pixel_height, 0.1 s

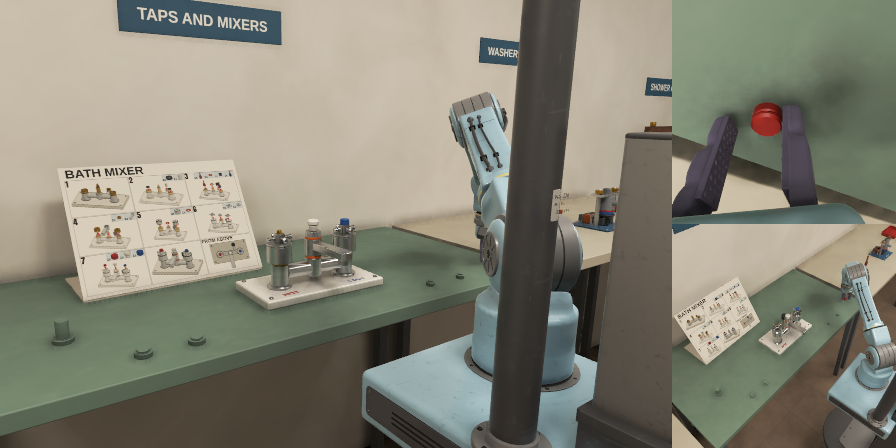R 402 382 1363, 0 100 0, -99 0 16, 35. Base. Camera 397, 0 21 98, 100 -1 0

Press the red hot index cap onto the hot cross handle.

R484256016500500500465 B500500500
